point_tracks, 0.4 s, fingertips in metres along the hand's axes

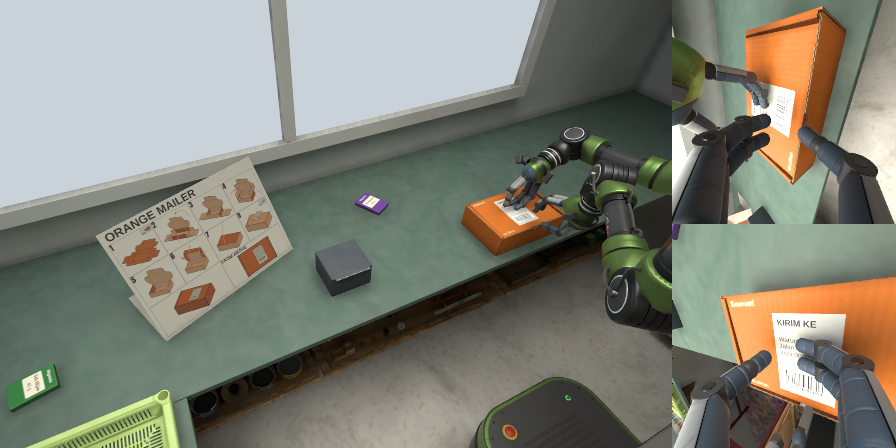R 531 -63 1219, -42 78 46, 80 8 60, 26, tips 0 -22 145, 12 21 146, -12 22 146. L 586 -21 1140, -31 7 95, 30 95 2, 29, tips 0 24 146, 12 -22 147, -12 -23 147. Base. Camera 1685, 0 -73 -68
0: (536.8, 168.7, 1.164)
1: (506.6, 201.2, 1.205)
2: (514.8, 202.9, 1.233)
3 thumb: (0.000, -0.022, 0.145)
4 index: (0.012, 0.021, 0.146)
5 middle: (-0.012, 0.022, 0.146)
10: (579.9, 211.2, 1.027)
11: (544.8, 223.9, 1.141)
12: (539.8, 207.2, 1.140)
13 thumb: (0.000, 0.024, 0.146)
14 index: (0.012, -0.022, 0.147)
15 middle: (-0.012, -0.023, 0.147)
base: (0.000, 0.000, 0.000)

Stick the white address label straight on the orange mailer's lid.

0: (536.8, 169.2, 1.164)
1: (504.6, 201.4, 1.197)
2: (517.0, 204.2, 1.239)
3 thumb: (0.000, -0.023, 0.145)
4 index: (0.012, 0.051, 0.149)
5 middle: (-0.012, 0.039, 0.150)
10: (595.1, 220.7, 0.994)
11: (559.4, 239.1, 1.109)
12: (550.5, 209.3, 1.107)
13 thumb: (0.000, 0.042, 0.146)
14 index: (0.012, -0.041, 0.147)
15 middle: (-0.012, -0.041, 0.147)
